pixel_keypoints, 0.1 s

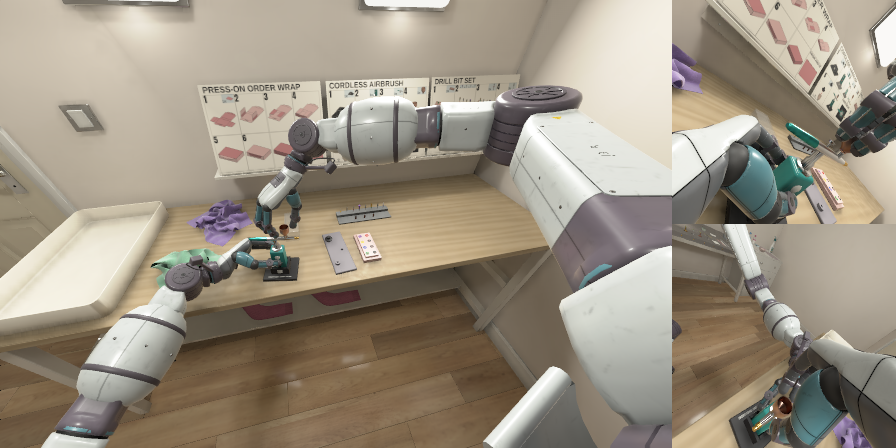R -151 9 643, 0 76 65, -82 37 -44, 37, tips 21 29 153, 30 87 155, 5 87 155. L -192 104 722, 97 17 20, 5 64 -76, 30, tips 21 -33 153, 29 -83 155, 5 -83 154. Camera 612, 0 -77 -64

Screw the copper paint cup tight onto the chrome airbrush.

R439451502452497506441512494t500500500i500500500m500500500 L401539500439553508441541492t502474492i500519494m500510497
